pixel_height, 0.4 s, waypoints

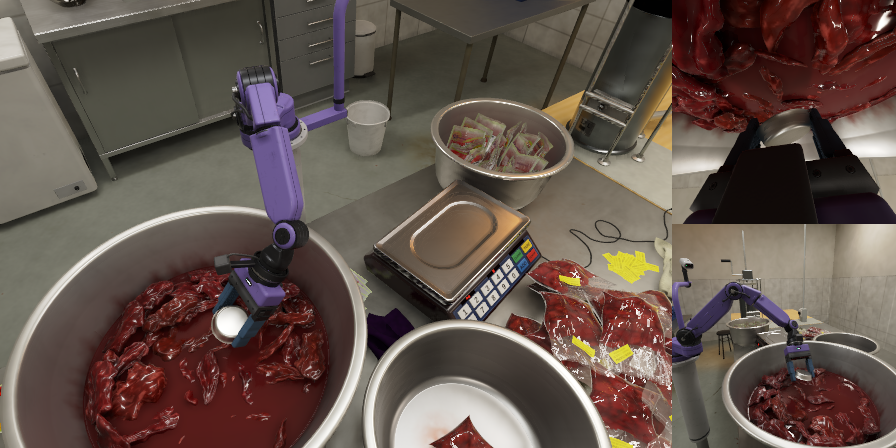R -197 696 404, -55 76 -34, 58 5 -81, 69. Camera 834, 0 73 69, 100 0 0

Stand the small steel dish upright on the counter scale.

R231322141499500500497
